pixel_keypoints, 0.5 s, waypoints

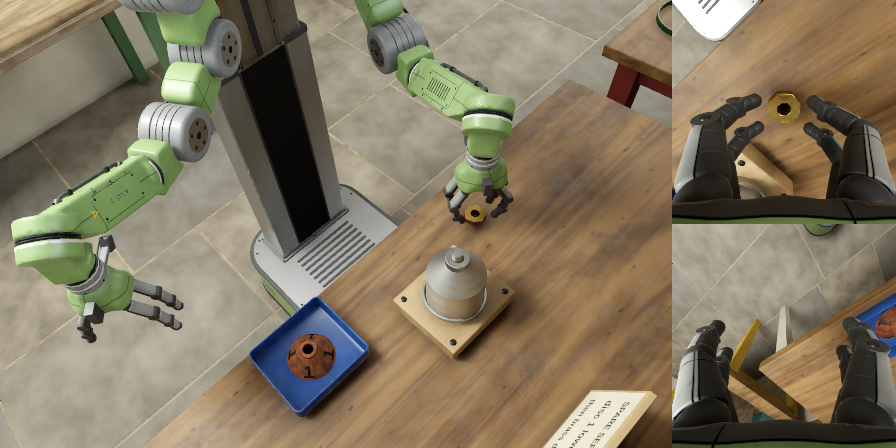R -342 163 910, 14 56 81, 99 -16 -6, 126, tips 18 -74 147, 18 74 147, -18 74 147, -18 -74 147. L 283 -32 1088, 13 57 81, 98 -17 -5, 49, tips 18 33 147, 18 -33 147, -18 -33 147, -18 33 147. Base. Camera 943, -14 -57 -81

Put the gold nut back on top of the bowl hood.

Ri500500500m500500500r500500500 L642429519650482517624486517t500491500i500509500m500509500r500491500 B500500500
